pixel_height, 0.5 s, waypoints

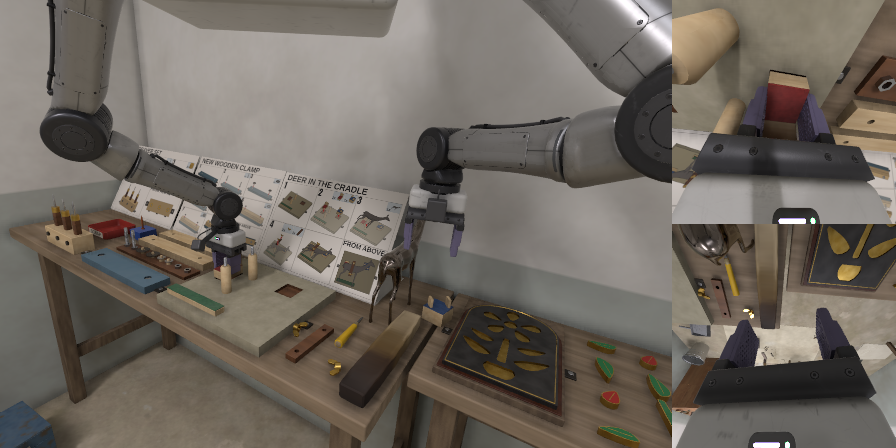R 189 226 609, 0 100 0, 96 0 -28, 72. L -266 412 855, 0 100 1, -85 0 53, 39. Base. Camera 467, 2 31 95, 100 -6 0

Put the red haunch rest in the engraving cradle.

R430243240 L226269042499500500512 B500500500
